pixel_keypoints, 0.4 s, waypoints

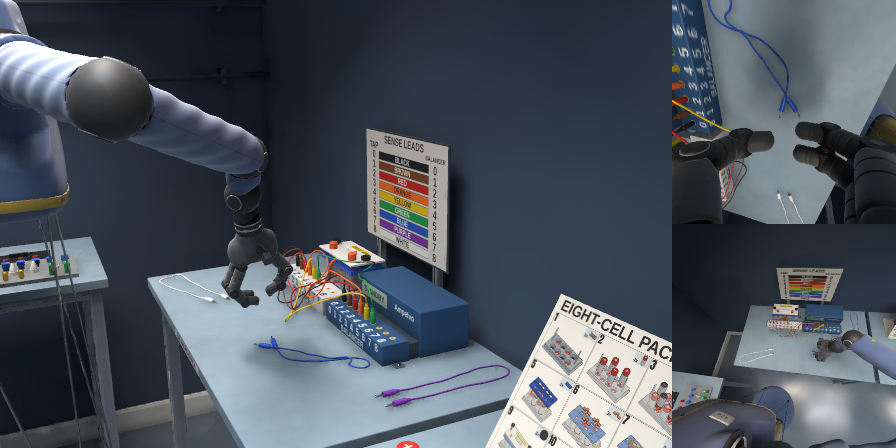R -168 165 1597, 10 86 50, -88 31 -37, 22, tips 0 -23 159, 15 22 160, -15 22 160. Base. Camera 690, -2 -97 -25

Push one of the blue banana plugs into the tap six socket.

R410573511423630514414644507i500501500m500500500
